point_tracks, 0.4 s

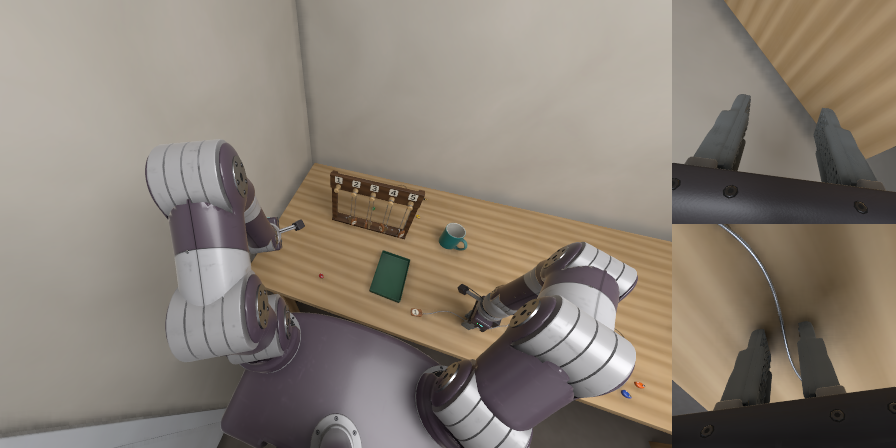R 469 345 795, -1 61 79, 63 -61 48, 27. L -201 26 753, -11 -4 99, 13 99 5, 57. Camera 1635, 0 -60 -80
0: (486.0, 310.0, 0.700)
1: (465.4, 325.9, 0.784)
2: (469.8, 315.1, 0.807)
10: (268.5, 233.8, 0.634)
11: (276.6, 242.0, 0.755)
12: (273.2, 219.4, 0.751)

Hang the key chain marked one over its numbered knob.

0: (486.2, 310.1, 0.700)
1: (466.8, 322.8, 0.790)
2: (468.8, 318.2, 0.800)
